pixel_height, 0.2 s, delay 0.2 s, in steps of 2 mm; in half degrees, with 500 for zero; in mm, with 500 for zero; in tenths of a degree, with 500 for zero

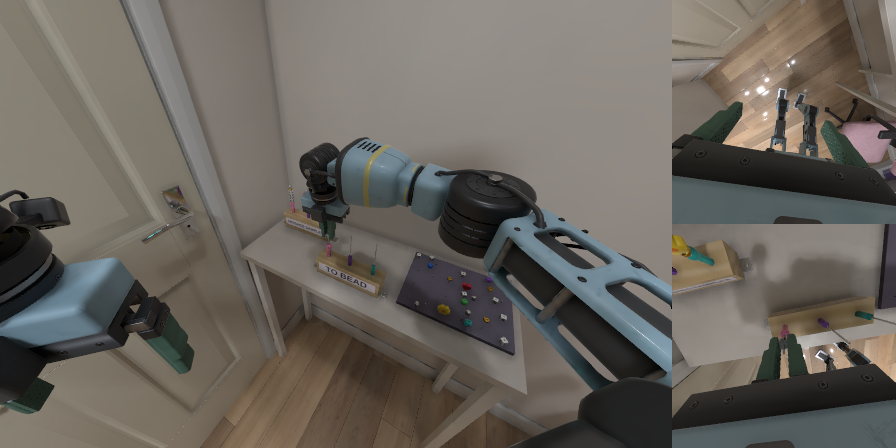R -21 388 481, 5 99 9, 88 0 -47, 11. L -210 239 84, 0 100 0, 97 0 26, 110. Base. Camera 1336, 0 60 80, 100 0 0

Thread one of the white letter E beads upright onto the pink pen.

R327235468500500500496
